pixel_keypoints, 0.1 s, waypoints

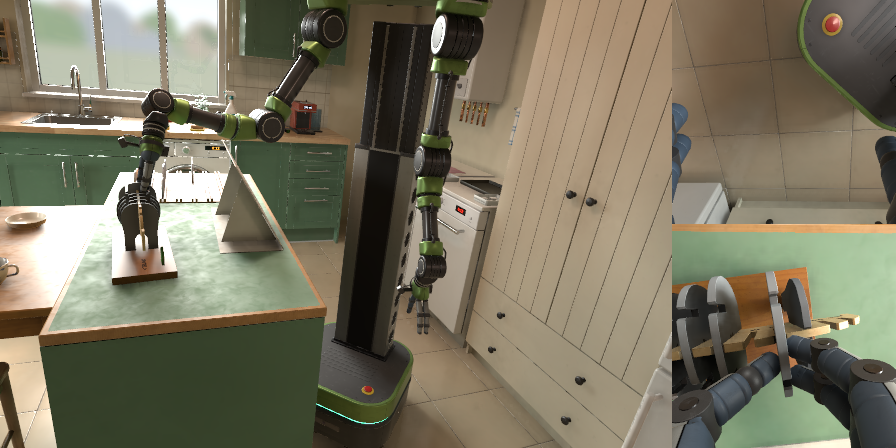R -558 -112 1233, -34 88 35, -36 -46 81, 3, tips 0 -10 146, 12 9 147, -12 10 147. L 281 335 1493, -8 96 25, -15 -26 95, 126, tips 0 75 145, 12 -74 147, -12 -74 147. Base. Camera 1427, 9 -93 -34

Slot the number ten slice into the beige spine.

R316382499308442496308437502t500494500i500506500m500506500 L583593500572626500585656500 B500500500
